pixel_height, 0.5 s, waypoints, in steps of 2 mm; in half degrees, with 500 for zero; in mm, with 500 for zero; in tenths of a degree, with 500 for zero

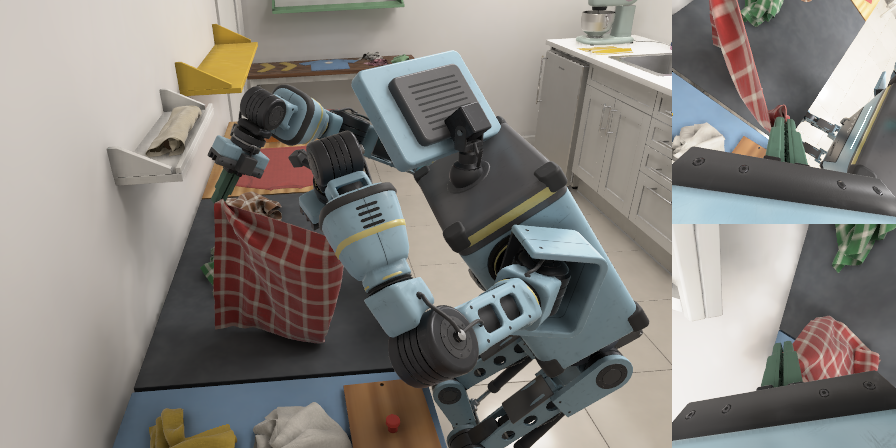R -264 471 1033, -51 84 -22, 67 54 52, 2. L -22 470 883, -4 85 53, 85 -25 46, 3. Base. Camera 1600, -2 46 89, 100 4 0

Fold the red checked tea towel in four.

R216192570493508505498 L331225570505500500502
